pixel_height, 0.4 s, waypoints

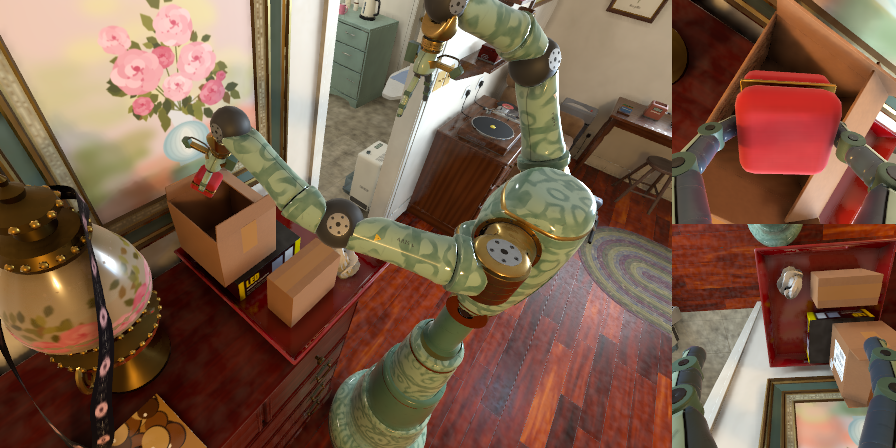R 184 283 603, 0 100 0, -63 0 -77, 83, tips 0 -50 96, 0 49 97. L -210 479 560, -40 89 21, 18 -14 97, 44, tips 0 29 96, 0 -26 97. Camera 842, 9 72 69, 99 -13 0

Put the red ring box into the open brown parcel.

R413103559500500500500 L210190330500500499486t500479495i500530490
